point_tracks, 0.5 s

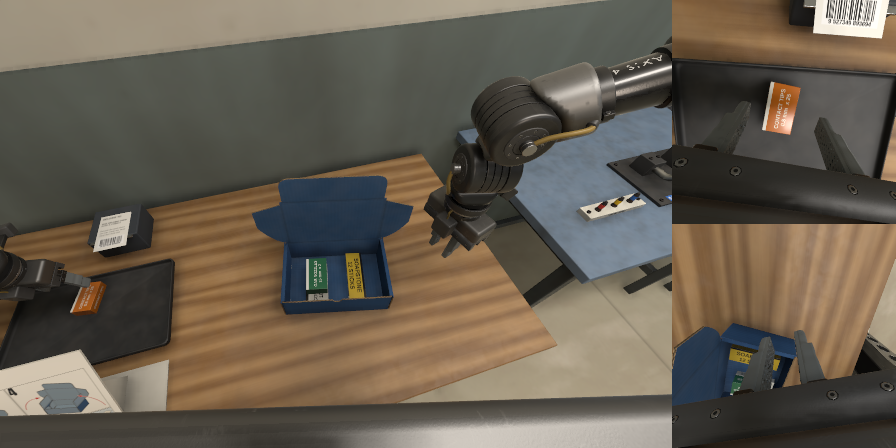R 214 43 582, 0 59 80, 55 67 -50, 24. L -609 135 643, -3 37 93, 99 -9 7, 73. Base. Head -2 53. Camera 696, 0 -60 -80
0: (461.7, 206.4, 0.486)
1: (432.7, 236.6, 0.593)
2: (448.7, 252.2, 0.571)
10: (8.4, 272.2, 0.532)
11: (85.2, 281.1, 0.647)
12: (41.0, 285.6, 0.640)
base: (0.000, 0.000, 0.000)
head: (-0.028, 0.933)

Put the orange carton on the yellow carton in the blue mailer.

0: (461.6, 206.3, 0.486)
1: (432.6, 236.6, 0.593)
2: (448.6, 252.1, 0.571)
10: (38.8, 289.5, 0.586)
11: (104.6, 294.7, 0.701)
12: (63.7, 299.7, 0.693)
